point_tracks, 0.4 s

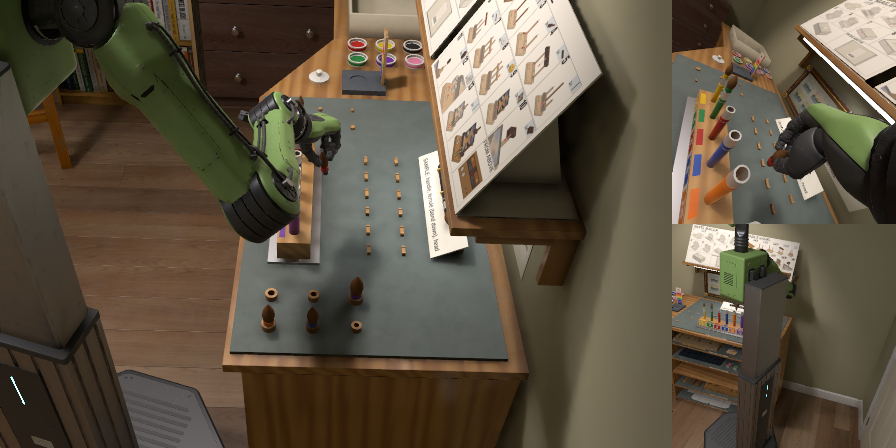R -28 -136 1480, 15 65 74, 62 -65 44, 11, tips 16 34 124, 24 60 125, 6 59 126, -10 43 56. Base. Camera 1972, 4 -71 -70
0: (310.7, 110.8, 1.391)
1: (316.4, 160.8, 1.473)
2: (325.9, 151.5, 1.487)
3: (0.016, 0.034, 0.124)
4: (0.024, 0.060, 0.125)
5: (0.006, 0.059, 0.126)
6: (-0.010, 0.043, 0.056)
base: (0.000, 0.000, 0.000)

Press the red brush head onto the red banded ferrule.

0: (297.3, 70.8, 1.433)
1: (299.4, 121.0, 1.517)
2: (306.5, 116.4, 1.525)
3: (0.016, 0.042, 0.122)
4: (0.023, 0.057, 0.124)
5: (0.006, 0.054, 0.124)
6: (-0.010, 0.043, 0.055)
